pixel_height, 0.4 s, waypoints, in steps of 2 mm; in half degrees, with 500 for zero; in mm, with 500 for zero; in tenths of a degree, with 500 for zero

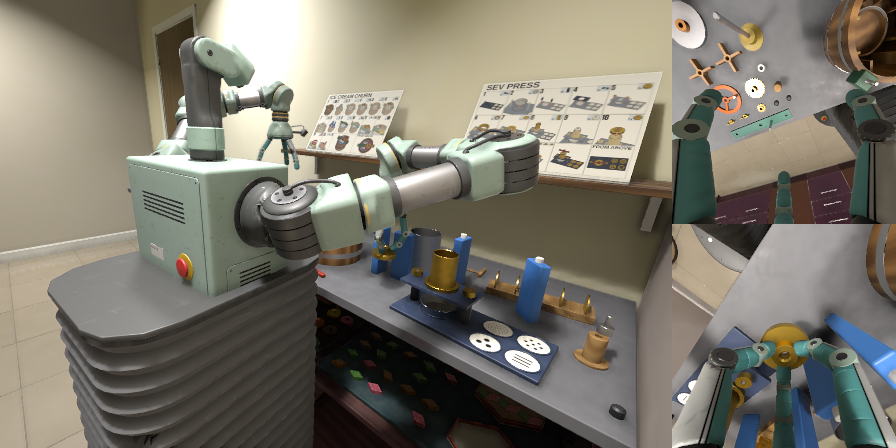R 144 286 771, 0 100 1, 52 -1 85, 22, tips 0 -19 146, 17 11 146, -16 9 146. L -201 118 1159, 0 100 0, 80 0 -60, 142, tips 0 82 147, 71 -41 147, -71 -41 147. Base. Camera 1213, 1 28 96, 100 -4 0

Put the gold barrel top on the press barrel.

R428226504501534500485t500517492i480486488m518490489 L280163547500500500500 B500500500
